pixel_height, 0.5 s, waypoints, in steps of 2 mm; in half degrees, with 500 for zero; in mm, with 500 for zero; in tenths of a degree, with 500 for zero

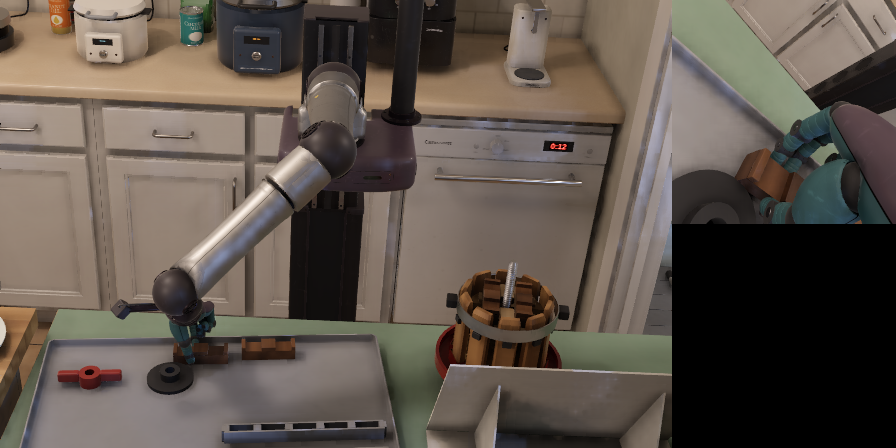R -218 1117 1426, 14 99 1, -10 0 100, 25, tips 15 25 125, 24 65 126, 6 65 126, -10 40 66, -21 39 60. Base. Camera 2005, 2 50 86, 100 -5 0

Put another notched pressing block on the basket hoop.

R189344450500500500483t502525492i498486496m499490495r500500494l501501495 B500500500
